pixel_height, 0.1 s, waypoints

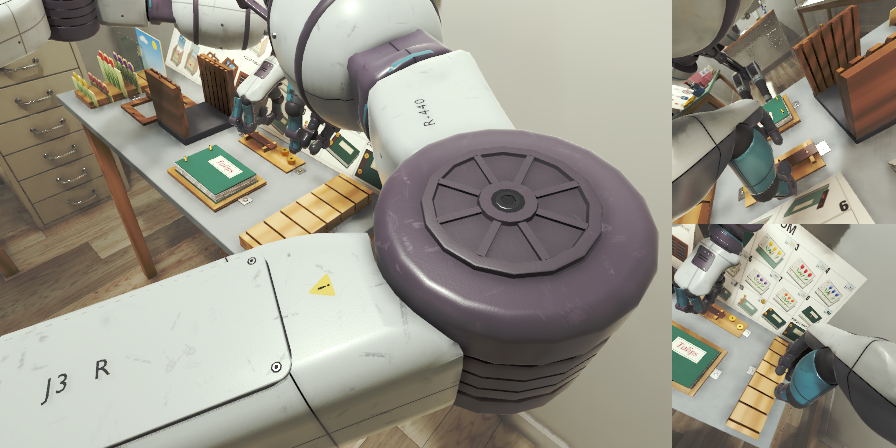R -31 387 601, -24 94 -24, 65 34 68, 14, tips 21 40 153, 34 75 154, 10 75 155. L -150 529 863, 0 100 0, 69 0 73, 19, tips 24 -31 133, 25 -86 135, 9 -54 92. Base. Camera 578, 4 69 72, 100 -6 0

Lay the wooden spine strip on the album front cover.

R303140191500500500499t500500500i500500500m500500500 L259132038500500500499t500499500i500500501m500499501 B499500500
